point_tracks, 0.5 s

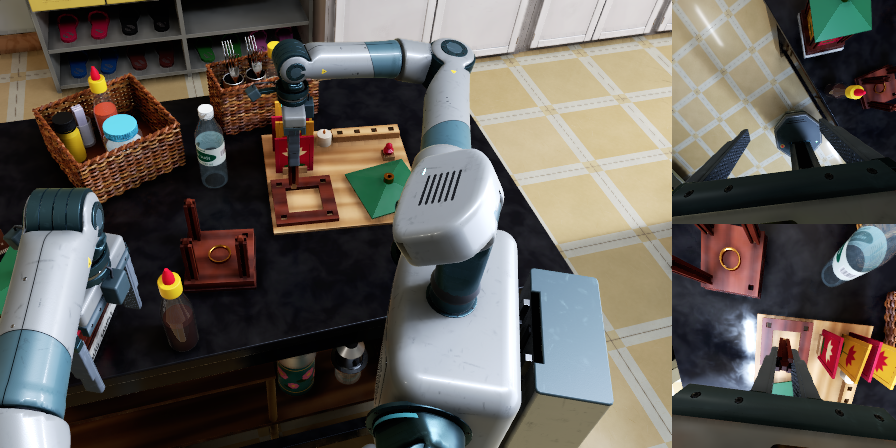R -99 -158 1494, -4 66 75, -12 -75 65, 23. L -317 167 920, -4 67 74, 16 -73 66, 128. Base. Camera 1188, 4 -66 -75
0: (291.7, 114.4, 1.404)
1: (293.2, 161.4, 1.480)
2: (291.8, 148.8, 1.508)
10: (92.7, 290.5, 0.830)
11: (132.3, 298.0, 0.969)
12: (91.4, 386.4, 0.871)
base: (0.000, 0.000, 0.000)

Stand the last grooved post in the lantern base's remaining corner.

0: (245.9, 143.5, 1.335)
1: (249.6, 187.8, 1.418)
2: (249.5, 181.4, 1.431)
10: (92.6, 290.7, 0.830)
11: (132.1, 298.0, 0.969)
12: (91.4, 386.5, 0.871)
